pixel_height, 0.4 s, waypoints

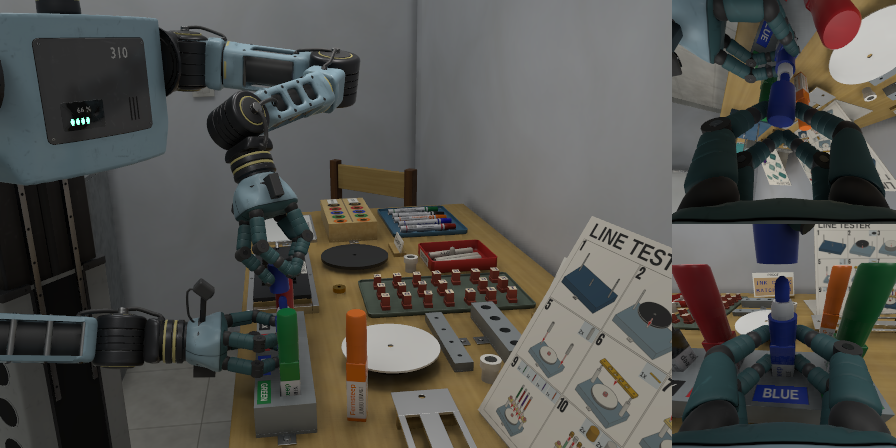R -86 405 769, 98 12 17, 17 0 -98, 19, tips 18 -18 131, 19 16 131, -19 16 130, -19 -18 130. L -75 292 759, 30 86 -41, 81 0 59, 17, tips 18 14 129, 19 -19 130, -19 -5 130, -19 3 131. Base. Camera 487, -1 29 96, 100 2 0

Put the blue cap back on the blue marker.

R281341082500500500485t499538477i500449453m501451445r501551444 L288276186498500503485t500465475i500552449m500546445r500453442 B500500500
